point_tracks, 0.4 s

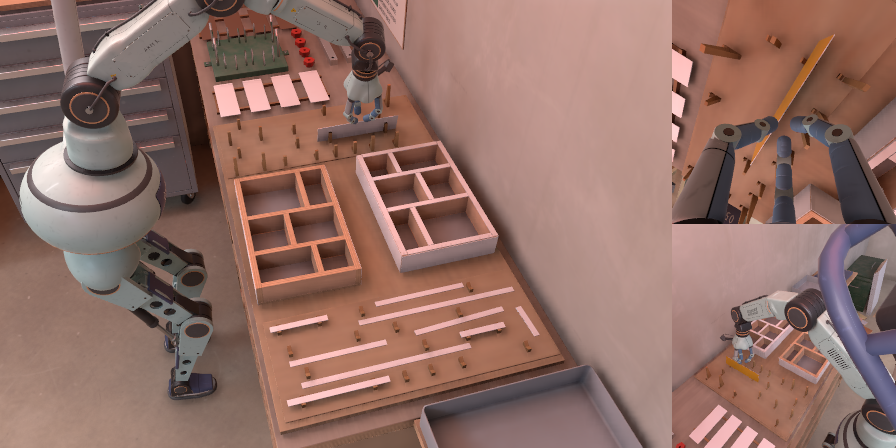R 61 -279 1636, -5 53 85, 25 83 -50, 18, tips 0 -17 147, 15 9 147, -15 9 147. Base. Camera 1079, 0 -70 -72
0: (362.7, 80.8, 1.534)
1: (356.8, 108.9, 1.645)
2: (360.8, 119.8, 1.626)
3: (0.000, -0.017, 0.147)
4: (0.015, 0.009, 0.147)
5: (-0.015, 0.009, 0.147)
base: (0.000, 0.000, 0.000)

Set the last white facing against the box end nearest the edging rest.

0: (361.5, 87.9, 1.558)
1: (355.8, 115.1, 1.669)
2: (359.7, 125.9, 1.650)
4: (0.015, 0.008, 0.147)
